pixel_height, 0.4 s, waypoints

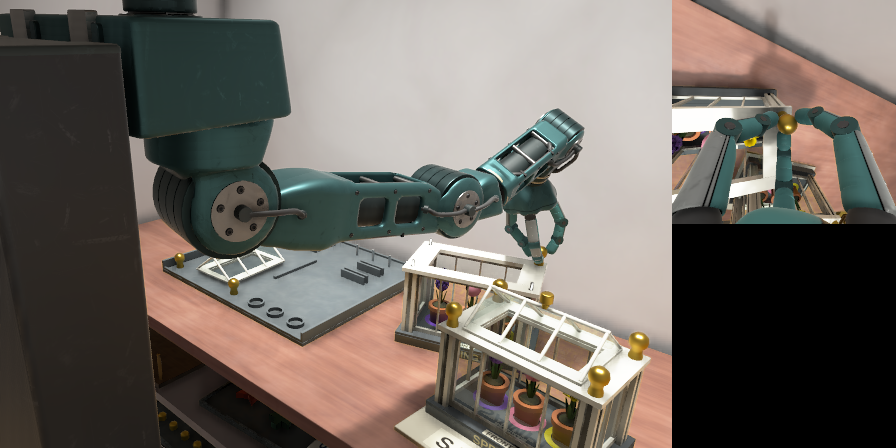R 388 390 960, 30 95 5, 62 -16 -77, 22, tips 0 -17 153, 21 12 153, -15 8 153. Base. Camera 573, 1 34 94, 100 -2 0

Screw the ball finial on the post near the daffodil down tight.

R537249184500559499480t500519491i476487486m522488485 B500500500
